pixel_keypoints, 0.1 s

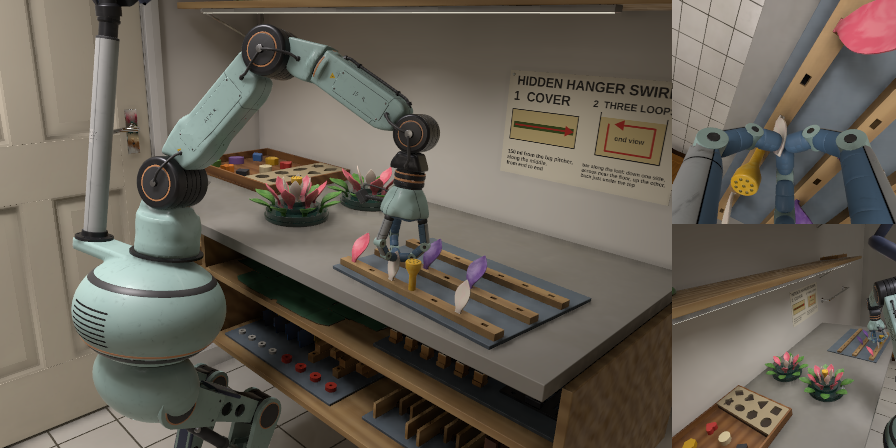R 120 72 1173, -13 96 23, 78 -5 63, 3, tips 0 -11 132, 7 5 132, -7 6 132. Base. Camera 499, 2 -95 -32

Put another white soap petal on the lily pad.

R568461498556550500562548497t500503498i496496497m503497497 B500500500
